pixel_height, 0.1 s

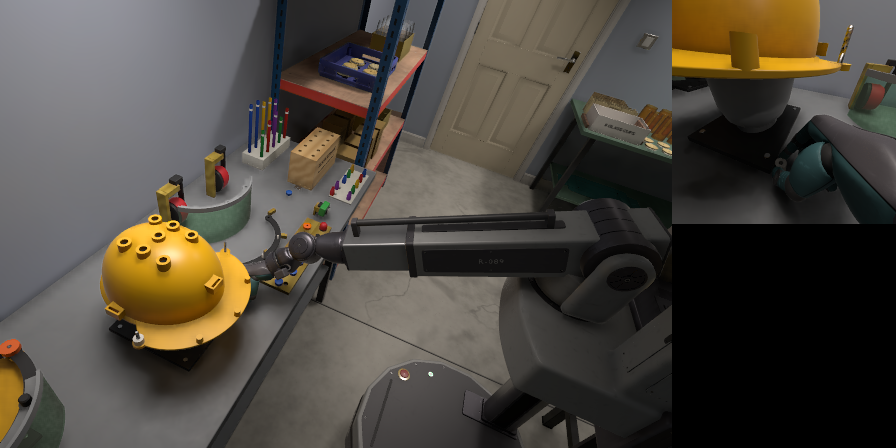R -111 767 542, -23 84 -49, -94 -6 34, 0, tips 16 39 121, 15 66 122, 7 33 79, -9 29 70, -17 31 62. Base. Camera 782, 12 65 75, 98 -18 0

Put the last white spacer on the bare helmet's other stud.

R231302023500500500501t501504498i500495499m500499496r500500496l501500499 B500500500
